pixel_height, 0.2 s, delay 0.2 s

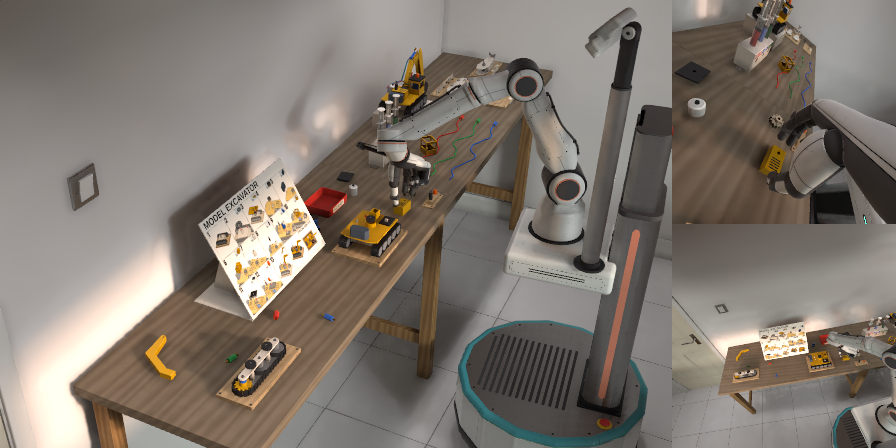R 212 1387 2415, -1 100 1, 52 0 85, 64, tips 21 24 177, 34 109 178, 9 109 178, -14 57 94, -31 55 85. Base. Camera 1447, 0 53 85, 100 0 0

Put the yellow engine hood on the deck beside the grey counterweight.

R401197051500500500501t500500500i500501500r500500500l500500500
